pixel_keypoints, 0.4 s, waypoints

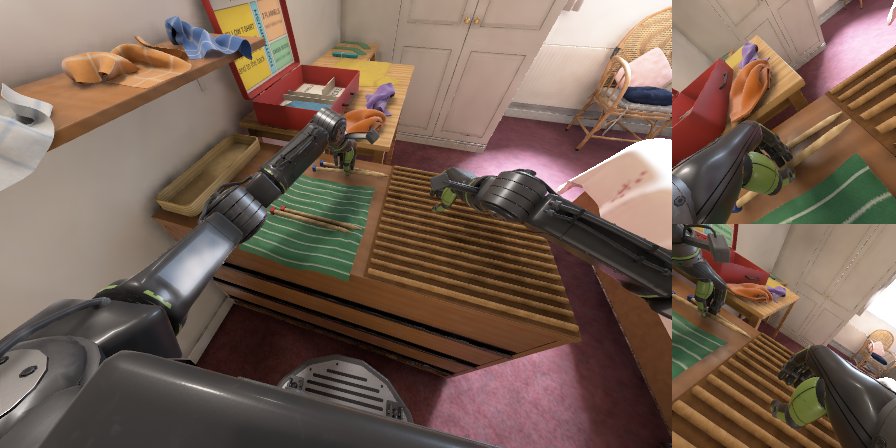R 253 -60 566, -12 40 91, 20 -89 42, 30, tips 15 24 124, 21 69 125, 4 69 125, -13 70 122, -27 72 109. L 41 -178 735, 6 65 76, -29 74 -61, 7, tips 15 -36 125, 21 -58 125, 4 -57 126, -13 -56 121, -28 -54 109. Base. Head 12 50. Camera 1175, 0 -64 -77

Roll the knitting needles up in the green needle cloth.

R629420501598478498598449503t500500500i500500500m500499500r500500500l500500500 L510365493510419498512414490t499488496i499507498m500505498r500502500l500500500 B500500500 E499500
